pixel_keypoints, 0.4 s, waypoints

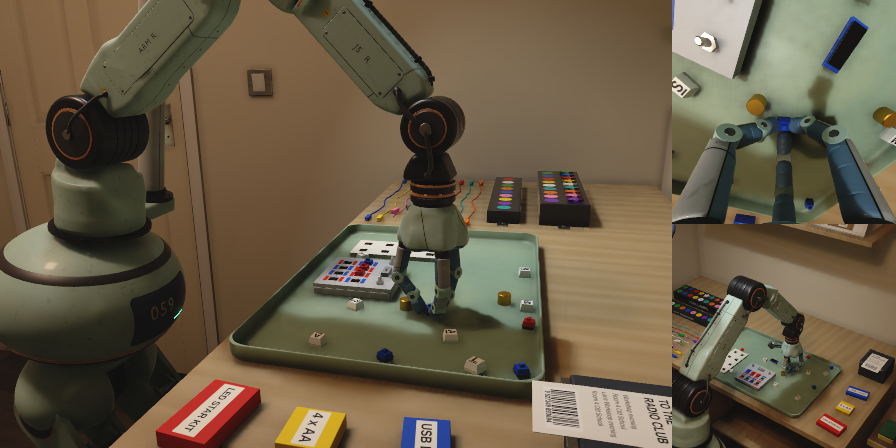R 135 115 803, 4 96 26, 93 6 -36, 10, tips 0 -15 146, 12 8 147, -9 5 145. Base. Camera 352, -4 -96 -27

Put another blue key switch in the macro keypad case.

R595492498588613496601616500t500506498i494494496m504498498 B500500500
